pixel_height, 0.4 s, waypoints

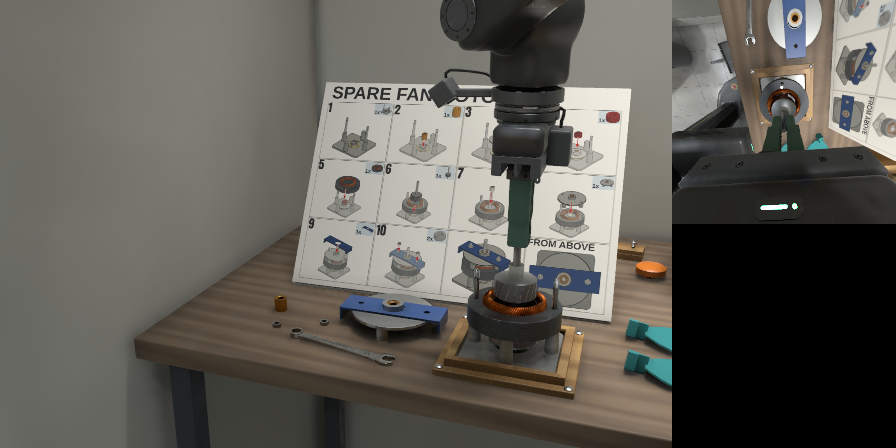R 188 239 709, 0 100 0, 38 0 93, 7. Base. Camera 383, -1 30 95, 100 2 0

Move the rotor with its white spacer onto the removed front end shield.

R512178201500500500493
